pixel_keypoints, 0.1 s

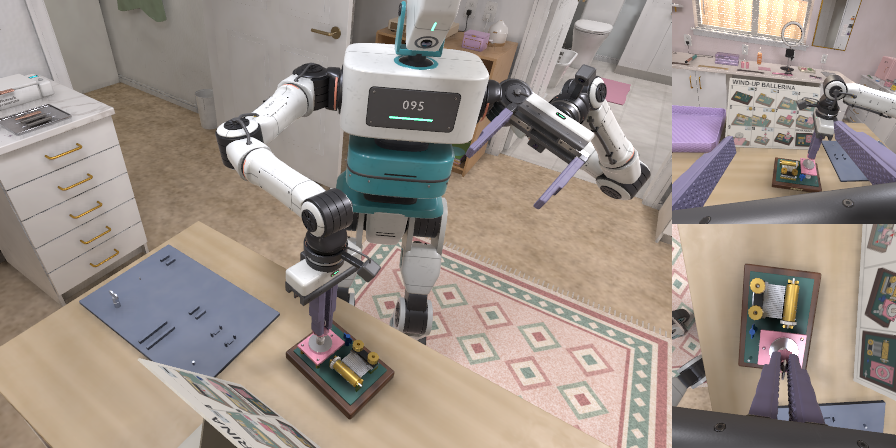R -26 185 800, -5 78 62, -72 40 -56, 10. L 286 -83 722, -69 62 -36, -72 -64 27, 128. Base. Camera 1562, 6 -78 -62

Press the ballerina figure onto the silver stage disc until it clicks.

R487579498494637503476656493 L706366501 B500500500
